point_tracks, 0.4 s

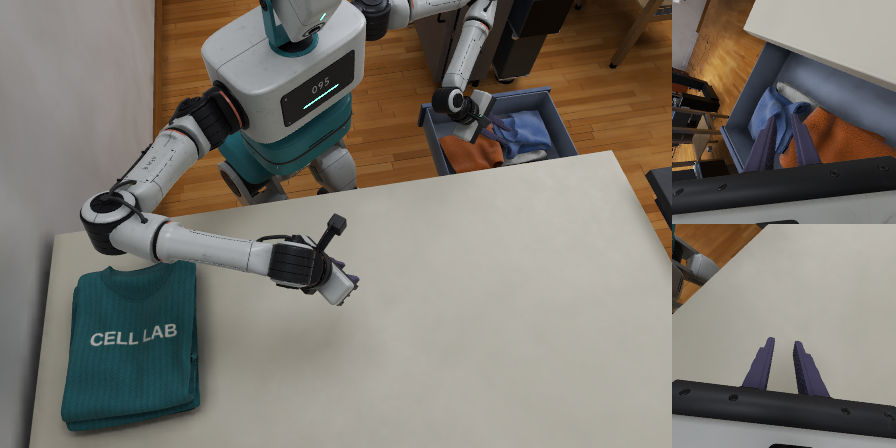R 19 101 939, 33 16 93, 68 65 -35, 30. L 470 -253 1330, 75 20 63, -40 89 20, 23. Base. Camera 1871, -2 -46 -89
0: (323.5, 269.5, 0.827)
1: (336.1, 264.9, 0.947)
2: (353.2, 282.2, 0.930)
10: (477.8, 118.7, 1.255)
11: (498.1, 140.3, 1.334)
12: (505.4, 126.0, 1.326)
base: (0.000, 0.000, 0.000)

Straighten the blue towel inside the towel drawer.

10: (480.0, 115.0, 1.258)
11: (497.7, 136.1, 1.344)
12: (508.4, 123.7, 1.326)
